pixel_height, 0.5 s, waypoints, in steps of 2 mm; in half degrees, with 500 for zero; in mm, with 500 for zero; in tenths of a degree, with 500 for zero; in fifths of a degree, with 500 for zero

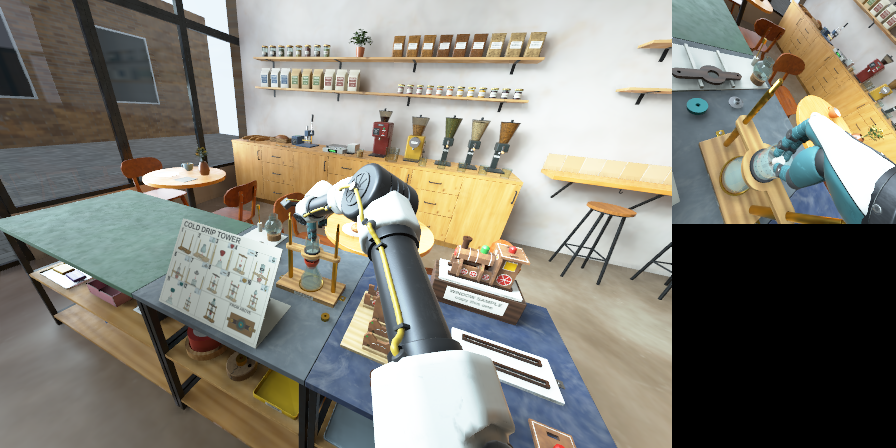R -54 421 759, 3 100 3, -19 -3 98, 6, tips 14 34 124, 24 54 125, 6 56 125, -10 43 56, -22 42 51. Base. Head -57 23. Camera 1416, 3 43 90, 100 -7 0

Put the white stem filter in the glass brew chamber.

R312235500500500500510t500494500i500505500m500506500r500500500l501499501 B500500500 E500500
